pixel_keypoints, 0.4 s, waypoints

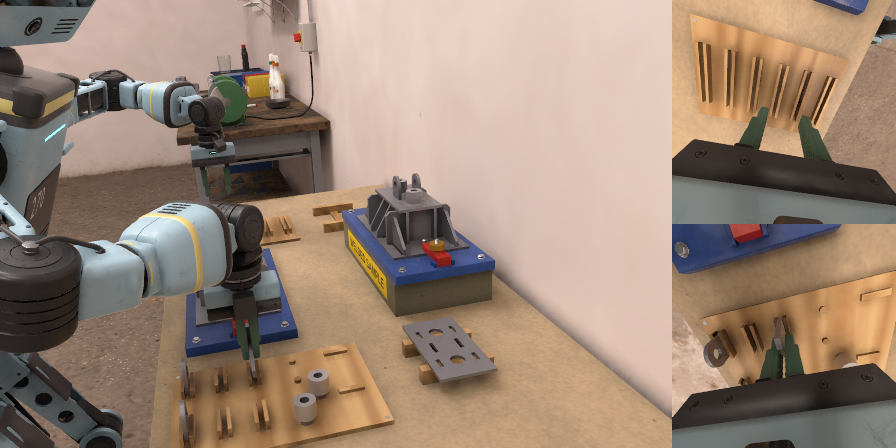R -136 200 918, 8 94 33, 97 -15 19, 5. L -313 -89 1535, 7 94 33, -97 14 -21, 43. Base. Camera 536, -7 -94 -33

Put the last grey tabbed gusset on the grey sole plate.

R395529525399634521411628526 L376382500 B500500500
